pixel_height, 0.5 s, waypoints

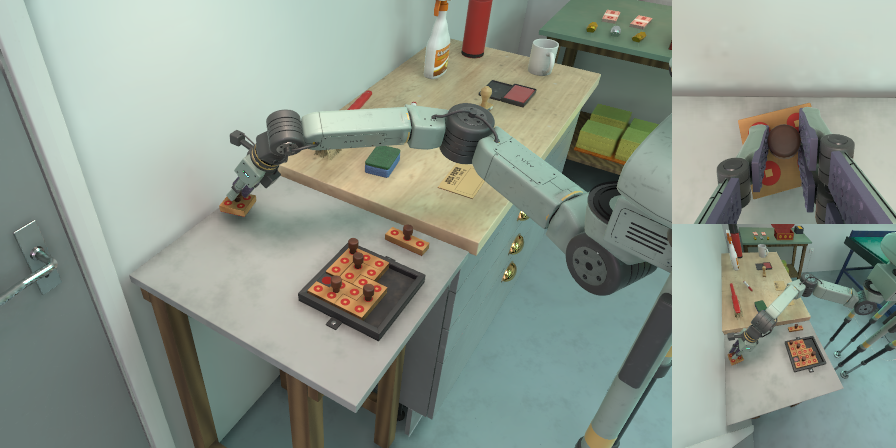R -222 773 1053, -50 80 33, 55 0 83, 21. Base. Camera 830, 0 64 77, 100 0 0

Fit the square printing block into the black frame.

R280190104500455500479 B500500500
